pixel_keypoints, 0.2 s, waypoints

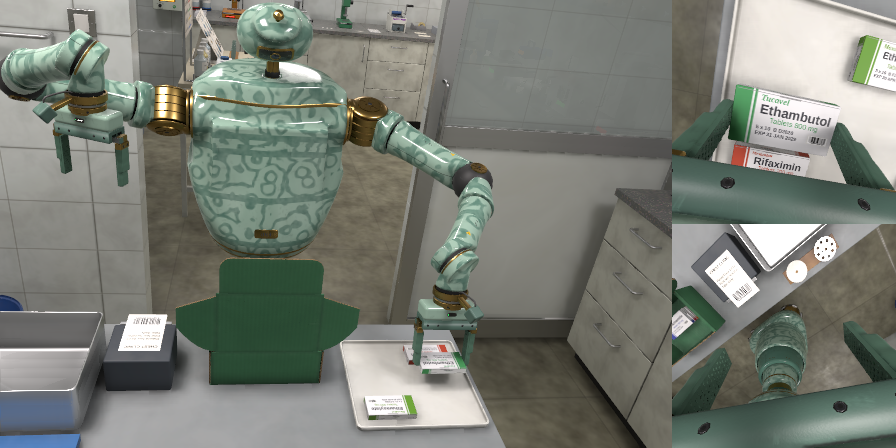R -448 -95 1066, -10 88 46, -95 -22 21, 110. L 215 275 1176, -8 97 25, -98 -4 -17, 93. Base. Camera 822, 10 -88 -46

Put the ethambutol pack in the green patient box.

R253328500 L602606502570688503619688502 B500500500
